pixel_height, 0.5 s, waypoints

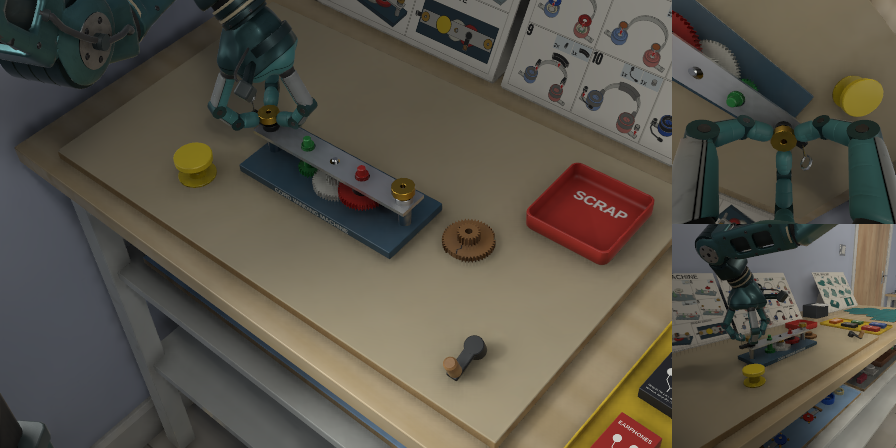R -160 819 963, 0 100 0, -83 0 56, 26, tips 0 -22 135, 19 11 135, -18 10 134. Base. Camera 894, -7 72 69, 100 9 0

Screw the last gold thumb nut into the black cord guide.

R269119075500471499480t500514493i484490489m515491490 B500500500
